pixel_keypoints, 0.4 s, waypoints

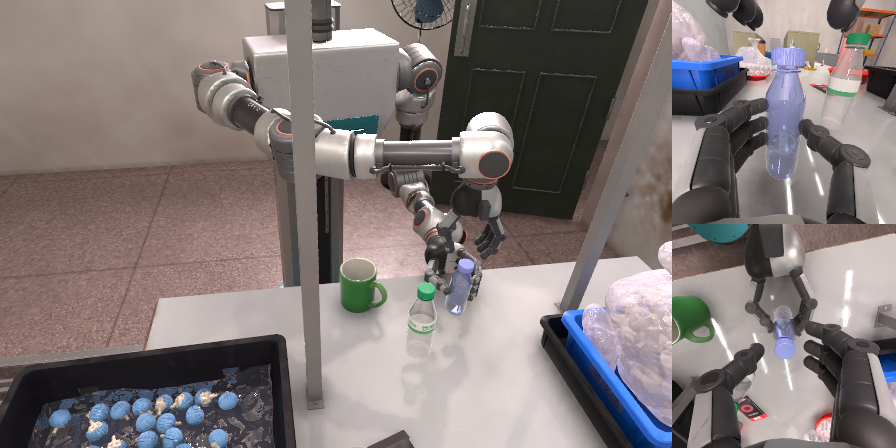R 264 44 921, 0 82 57, 100 -2 3, 45, tips 0 -32 145, 23 32 147, 0 31 146, -23 31 146. L 262 137 976, 8 59 -80, -100 5 -7, 34, tips 0 26 144, 23 -26 146, 0 -26 146, -23 -25 146. Base. Camera 1475, 0 -83 -57

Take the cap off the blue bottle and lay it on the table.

R638457505614534505642533505t500500500i500499500m500500500r500499500 L604542509610597510628595509t500470487i500519494m500520493r500519494 B500500500
